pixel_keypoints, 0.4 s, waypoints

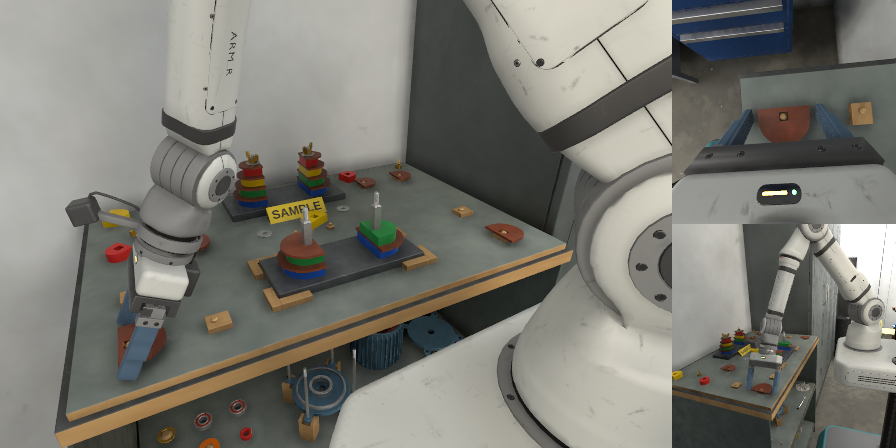R -248 138 481, -43 88 20, -44 -40 81, 90. Base. Camera 372, -1 -89 -46

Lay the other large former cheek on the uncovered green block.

R328544501296708526294642480 B500500500
